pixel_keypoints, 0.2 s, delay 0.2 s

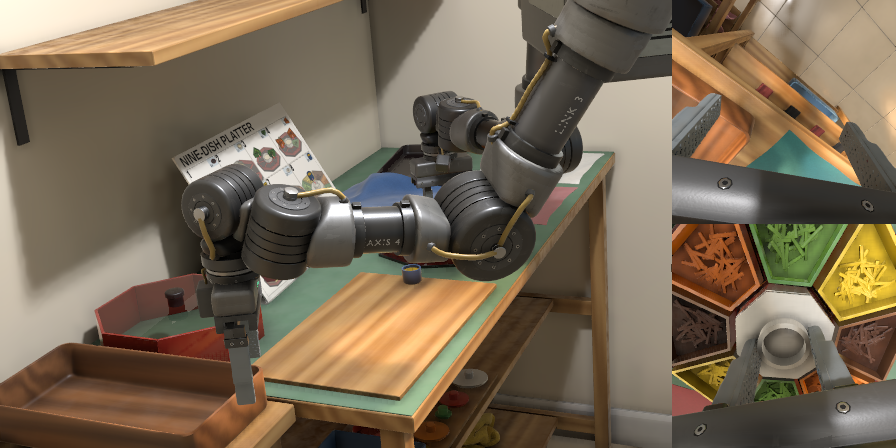R 209 -12 2015, 9 95 31, -98 15 -16, 44. L -103 172 1235, 10 94 31, 2 31 -95, 110. Base. Camera 695, -10 -94 -31

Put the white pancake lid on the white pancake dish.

R603403501621489500594495501 L399575500 B500500500
